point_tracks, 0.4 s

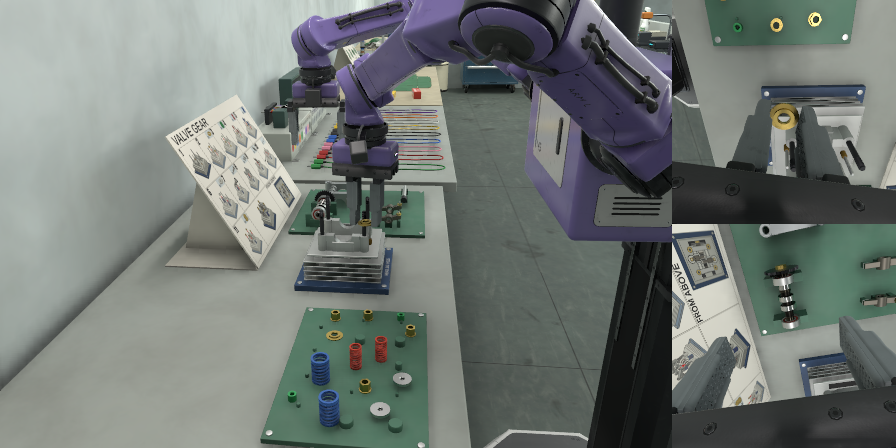R -39 -188 1233, 3 92 39, 99 3 -14, 94. L 48 -12 909, 2 92 38, -94 -11 32, 25. Base. Camera 496, -3 -92 -39
0: (315.0, 82.3, 1.186)
1: (292.0, 137.6, 1.241)
2: (343.0, 137.9, 1.225)
10: (364.4, 143.2, 0.863)
11: (351.6, 214.1, 0.916)
12: (378.1, 216.9, 0.902)
base: (0.000, 0.000, 0.000)

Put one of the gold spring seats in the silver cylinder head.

0: (315.0, 82.2, 1.186)
1: (292.0, 137.5, 1.240)
2: (343.0, 137.9, 1.224)
10: (367.7, 124.0, 0.944)
11: (355.5, 190.7, 0.994)
12: (380.1, 191.3, 0.988)
